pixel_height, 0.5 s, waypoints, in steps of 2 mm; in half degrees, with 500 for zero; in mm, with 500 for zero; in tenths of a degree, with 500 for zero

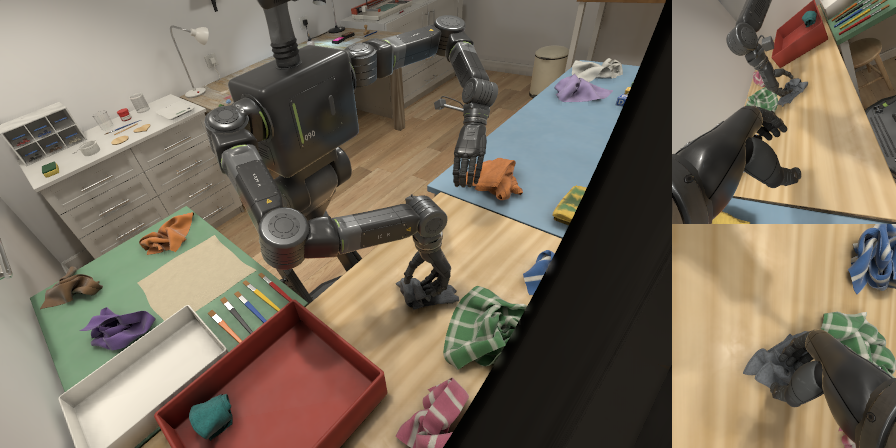R 75 767 649, -56 83 -9, 82 56 13, 36, tips 15 22 124, 21 73 126, 4 73 125, -13 72 121, -28 74 109. L 247 651 914, -3 100 -6, 42 7 91, 62, tips 15 -8 124, 21 -85 125, 4 -85 125, -13 -86 122, -28 -88 110. Base. Camera 1619, -11 64 76, 99 17 0

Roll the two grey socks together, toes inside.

R418281424500500496493t500506499i500495499m500497500r500494500l501494500 L461174484500500500501t500500500i500500500m500500500r500500500l500500500 B500500500
